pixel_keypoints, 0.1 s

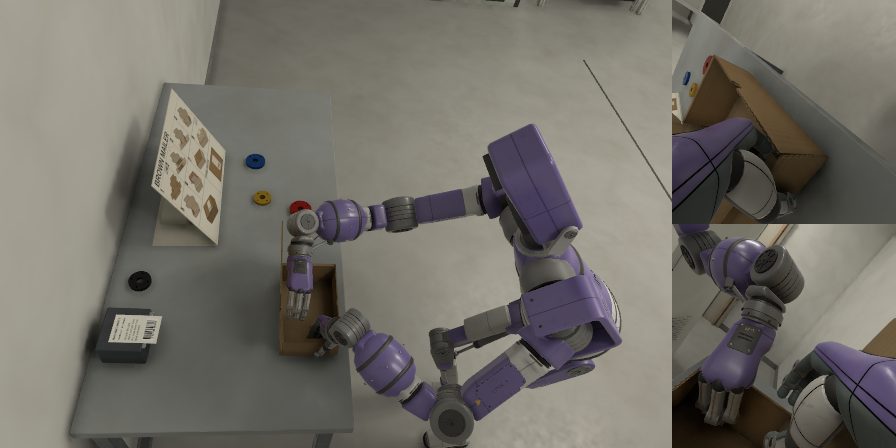R -93 220 1309, -15 89 43, 8 44 -89, 39, tips 15 20 124, 21 74 125, 4 74 125, -13 74 122. L -47 332 1341, -46 75 47, 5 55 -83, 9, tips 14 -36 124, 21 -61 125, 4 -59 124, -12 -56 121. Base. Camera 2054, 11 -63 -77

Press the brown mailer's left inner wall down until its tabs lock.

R474534517467581522468604519t500499500i500501500m500501500r500501500 L502640500481693498481677503t500502500i500498500m500498500r500498500 B500500500
